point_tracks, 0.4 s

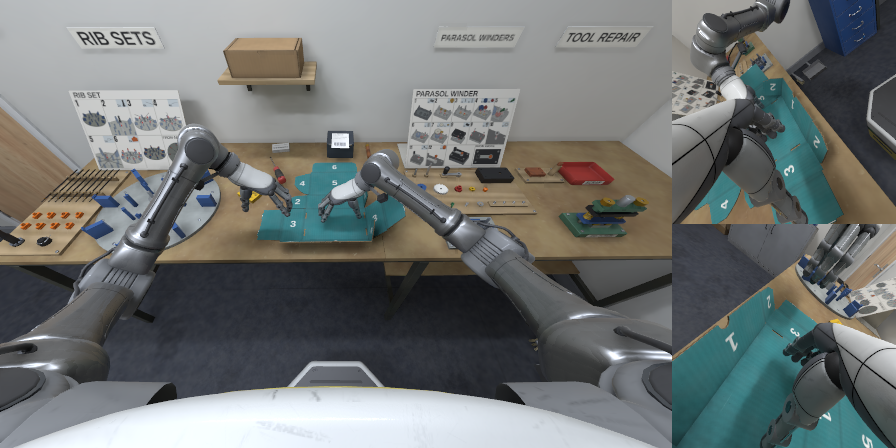R 18 -23 762, -1 62 78, -100 0 -2, 104, tips 9 -10 133, 25 113 135, 6 113 135, -11 113 132. L -203 -39 653, -4 62 79, -100 -1 -4, 104, tips 9 10 133, 25 -112 135, 7 -112 136, -11 -113 131. Base. Head 0 52. Camera 622, 0 -62 -79
0: (341.7, 190.4, 0.668)
1: (358.5, 216.4, 0.763)
2: (322.2, 216.4, 0.761)
3: (0.009, -0.010, 0.133)
4: (0.025, 0.113, 0.135)
5: (0.006, 0.113, 0.135)
6: (-0.011, 0.113, 0.132)
10: (255.0, 177.5, 0.558)
11: (243.6, 209.2, 0.650)
12: (286.5, 209.8, 0.655)
13: (0.009, 0.010, 0.133)
14: (0.025, -0.112, 0.135)
15: (0.007, -0.112, 0.136)
16: (-0.011, -0.113, 0.131)
base: (0.000, 0.000, 0.000)
head: (0.001, 0.900)

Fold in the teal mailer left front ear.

0: (341.5, 197.9, 0.691)
1: (357.9, 222.1, 0.787)
2: (322.6, 222.0, 0.785)
10: (255.3, 177.6, 0.559)
11: (243.8, 209.3, 0.651)
12: (286.7, 209.9, 0.655)
15: (0.006, -0.112, 0.136)
